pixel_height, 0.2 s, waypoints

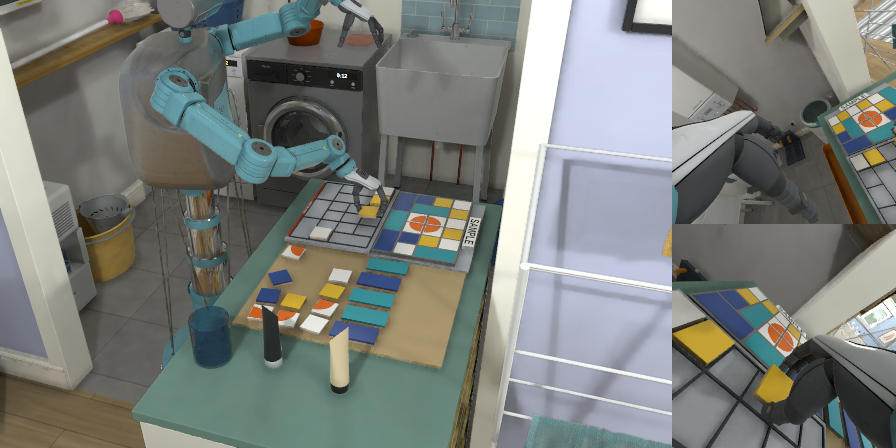R 94 1015 1742, 8 99 -7, 95 -9 -30, 49, tips 15 13 124, 21 76 125, 4 77 126. L 66 587 2004, 0 100 0, -100 0 4, 96, tips 15 12 123, 21 -106 124, 4 -106 125. Base. Camera 1084, -1 52 85, 100 1 0

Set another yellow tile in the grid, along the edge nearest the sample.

R369209063500500500485t501517497i500489498m500494498 L359043497 B500500500
